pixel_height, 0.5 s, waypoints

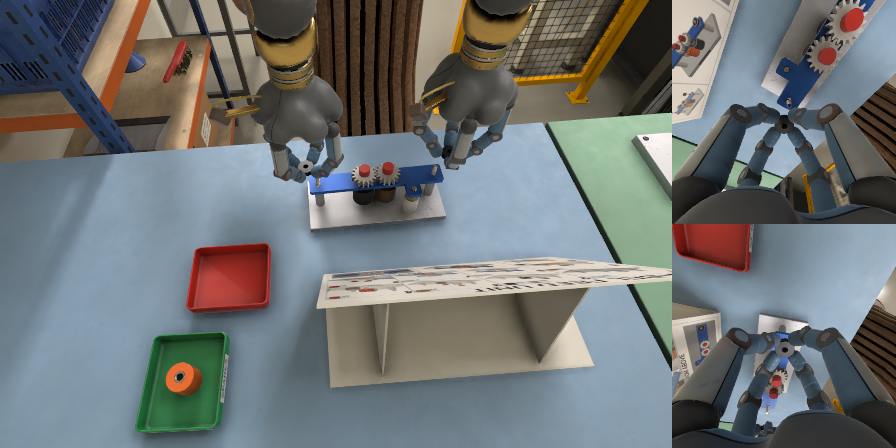R -69 495 426, 0 100 0, 47 0 88, 23, tips 0 -21 179, 23 -1 179, 1 22 179, -20 0 178. L 188 491 453, 0 100 0, -99 0 15, 23, tips 0 22 179, 21 -1 178, 0 -21 178, -22 0 178. Base. Camera 630, -3 85 52, 100 3 0

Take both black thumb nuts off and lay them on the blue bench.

R277191068500523500485t500514493i478503487m501480489r518498490 L472169073501566500485t500485492i481501490m500521488r519500490 B500500500
